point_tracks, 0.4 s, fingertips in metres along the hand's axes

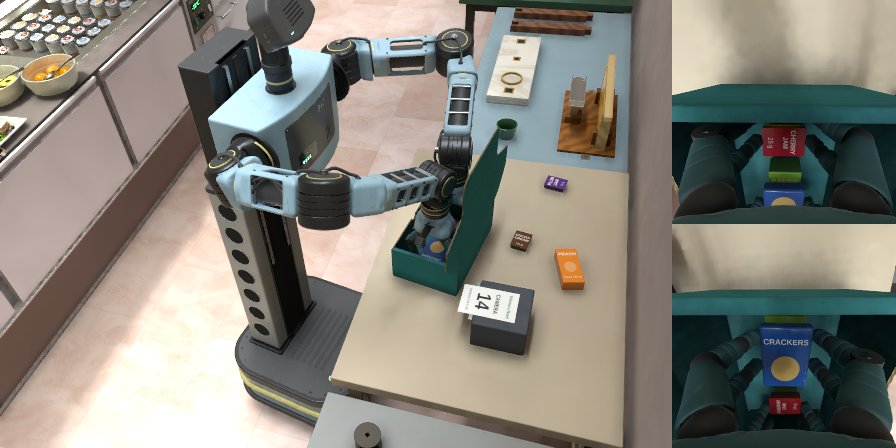R 225 67 1464, 10 71 70, -88 -27 40, 52, tips 19 -31 131, 19 37 131, -19 35 131, -19 -33 131. L 288 -13 1551, 13 67 73, 87 27 -40, 38, tips 19 27 131, 19 -27 130, -19 -32 131, -19 32 131. Base. Camera 1937, -10 -71 -70
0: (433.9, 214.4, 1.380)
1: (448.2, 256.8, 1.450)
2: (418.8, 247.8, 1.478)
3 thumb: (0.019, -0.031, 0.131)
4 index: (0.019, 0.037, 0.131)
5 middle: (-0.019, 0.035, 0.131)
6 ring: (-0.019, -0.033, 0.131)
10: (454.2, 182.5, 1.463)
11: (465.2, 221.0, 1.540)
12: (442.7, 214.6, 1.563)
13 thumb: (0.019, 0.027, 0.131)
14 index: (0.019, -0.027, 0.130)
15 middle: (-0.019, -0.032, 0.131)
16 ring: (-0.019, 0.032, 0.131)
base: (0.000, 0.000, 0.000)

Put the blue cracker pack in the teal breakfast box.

0: (434.0, 211.0, 1.374)
1: (451.6, 254.7, 1.440)
2: (415.8, 243.8, 1.474)
3 thumb: (0.018, -0.041, 0.131)
4 index: (0.019, 0.045, 0.131)
5 middle: (-0.019, 0.044, 0.131)
6 ring: (-0.019, -0.042, 0.131)
10: (454.2, 183.3, 1.465)
11: (469.1, 222.9, 1.538)
12: (438.8, 214.2, 1.569)
13 thumb: (0.019, 0.037, 0.132)
14 index: (0.019, -0.037, 0.131)
15 middle: (-0.019, -0.037, 0.131)
16 ring: (-0.019, 0.037, 0.131)
